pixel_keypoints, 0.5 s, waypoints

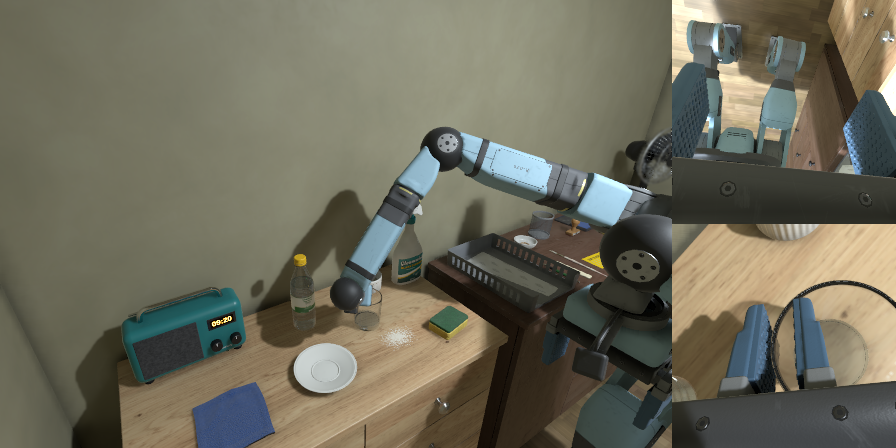R 56 191 1008, 18 19 97, 98 6 -19, 16. L 313 185 441, 2 90 43, -51 -36 78, 94. Camera 694, -2 -90 -43

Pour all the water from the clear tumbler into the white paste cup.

R518586495516587495524589499 L790607500
